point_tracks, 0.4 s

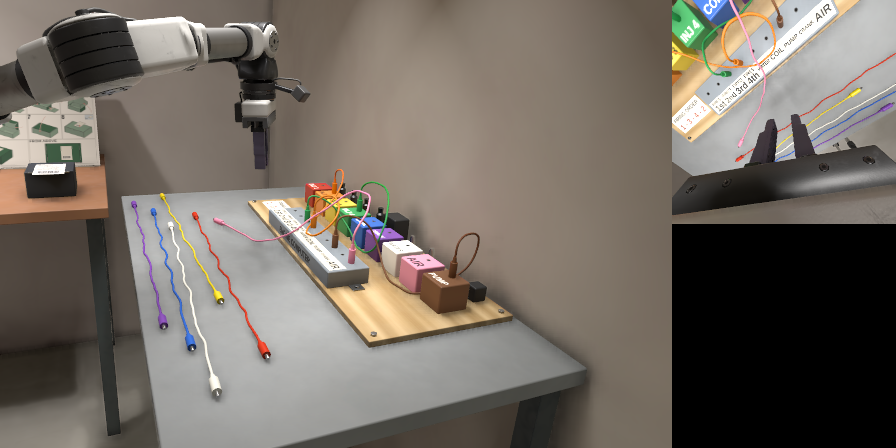R -147 -123 1035, -1 94 34, -3 33 -94, 21. Base. Camera 443, 6 -94 -33
0: (258.2, 97.9, 0.995)
1: (262.1, 157.9, 1.054)
2: (258.8, 162.6, 1.015)
base: (0.000, 0.000, 0.000)

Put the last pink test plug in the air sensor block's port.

0: (256.8, 99.8, 1.052)
1: (249.0, 154.5, 1.114)
2: (241.8, 158.4, 1.076)
